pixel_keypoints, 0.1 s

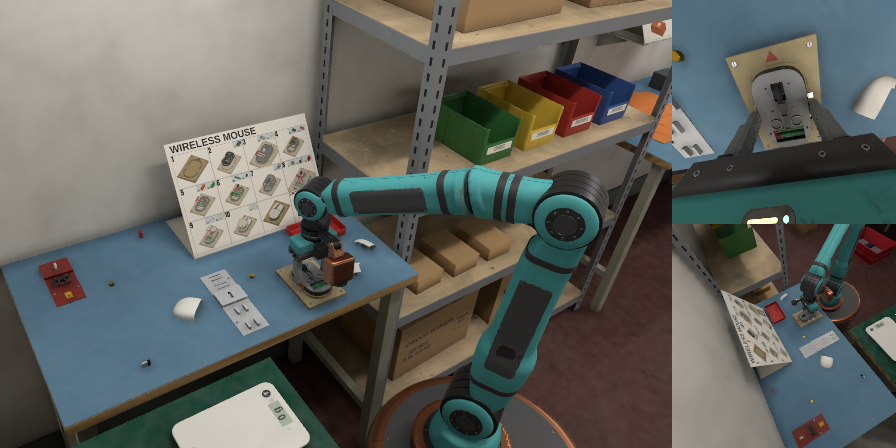R -63 122 1519, -8 81 59, 81 -28 51, 69. Camera 1829, 8 -81 -58

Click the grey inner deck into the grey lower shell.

R477514500457581498491562502
